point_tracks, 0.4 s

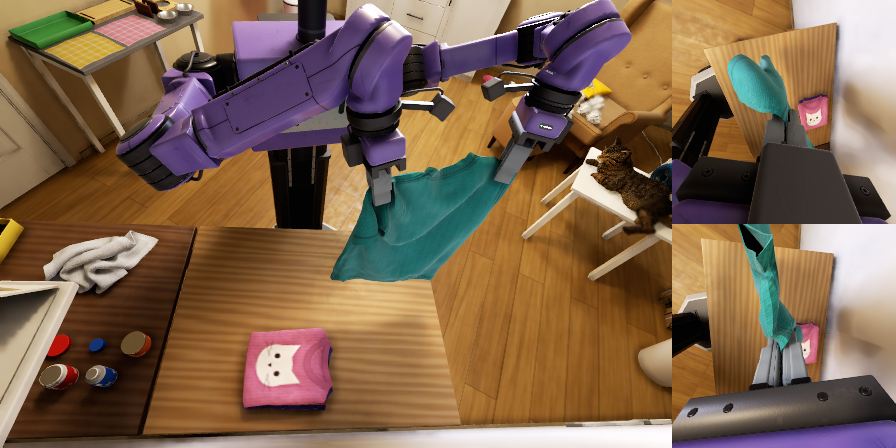R 71 -49 487, 16 67 73, 26 68 -68, 7. L 302 -92 543, -15 73 67, -29 61 -74, 6. Base. Camera 883, 10 -56 -82
0: (374.0, 125.9, 0.399)
1: (375.8, 187.8, 0.496)
2: (381.7, 198.0, 0.478)
10: (542.9, 106.5, 0.463)
11: (503.1, 175.9, 0.533)
12: (501.4, 168.7, 0.552)
base: (0.000, 0.000, 0.000)

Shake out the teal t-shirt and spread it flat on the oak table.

0: (376.5, 156.5, 0.392)
1: (380.1, 215.6, 0.485)
2: (384.6, 227.2, 0.465)
10: (554.4, 139.3, 0.444)
11: (513.1, 207.0, 0.514)
12: (510.2, 198.7, 0.533)
